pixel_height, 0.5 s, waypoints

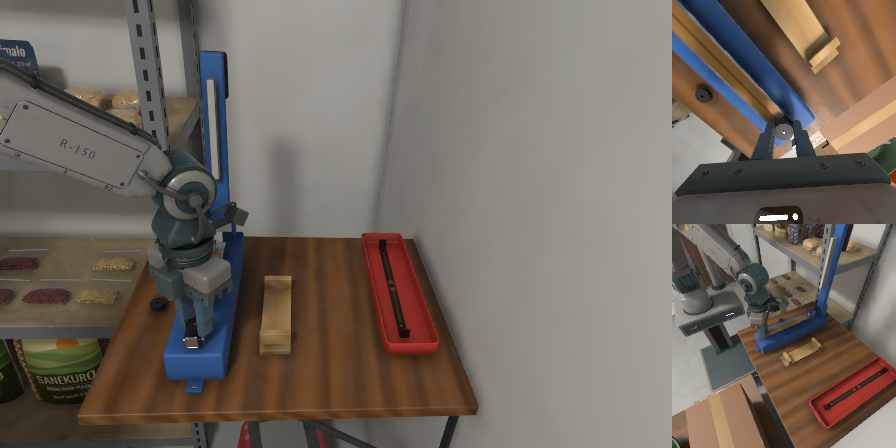R -171 487 496, 0 100 0, 85 0 -53, 25. Base. Camera 575, 4 53 85, 100 -7 0

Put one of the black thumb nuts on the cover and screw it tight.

R194321088500464500515 B500500500
